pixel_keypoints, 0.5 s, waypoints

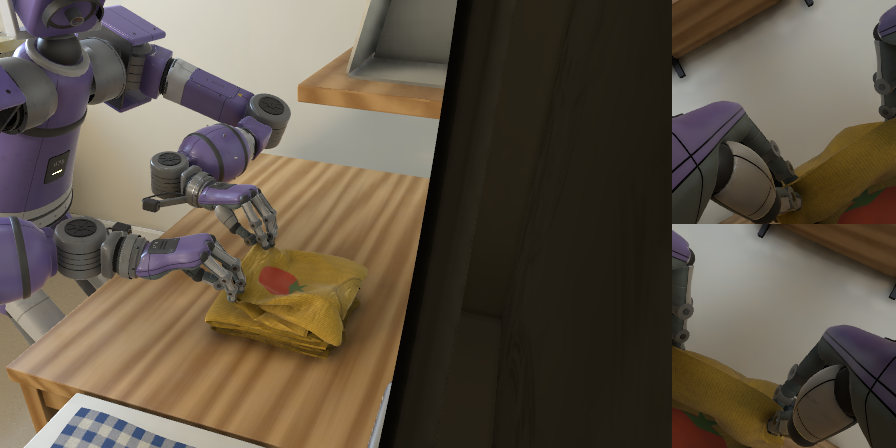R -157 93 842, 65 63 43, 76 -53 -37, 0, tips 16 39 125, 22 54 127, 7 53 127, -13 47 122. L -128 32 953, 55 83 6, -72 44 54, 1, tips 16 -38 125, 22 -54 127, 5 -54 128, -13 -47 121. Base. Camera 592, 3 -87 -49

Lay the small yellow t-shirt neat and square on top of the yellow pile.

R326537519384609516392600516t505539479i497475487m498486492r500500500 L377457517414543513420537516t504461479i497526487m500516491r500499500
